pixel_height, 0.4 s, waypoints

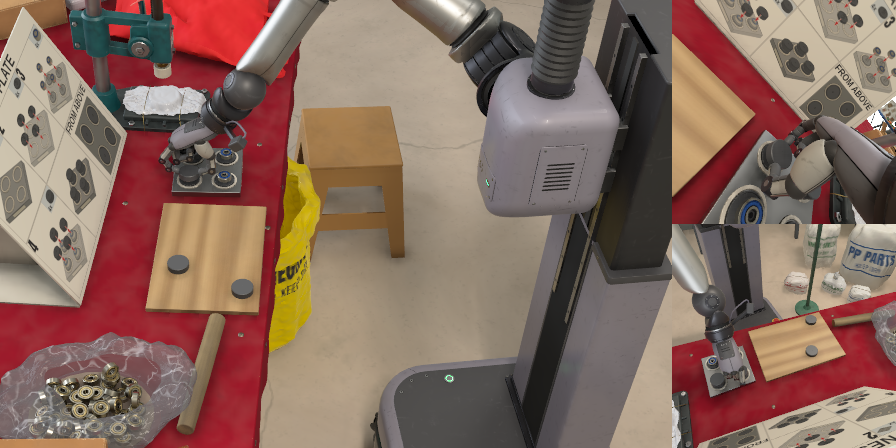R -198 1298 1451, 0 100 -8, -100 0 5, 19, tips 14 17 91, 14 60 91, 5 38 53, -9 35 47. Base. Camera 1322, 3 70 72, 100 -4 0

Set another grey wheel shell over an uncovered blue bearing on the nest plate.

R189175021507500499485t500506499i501493498m500500500r500500500
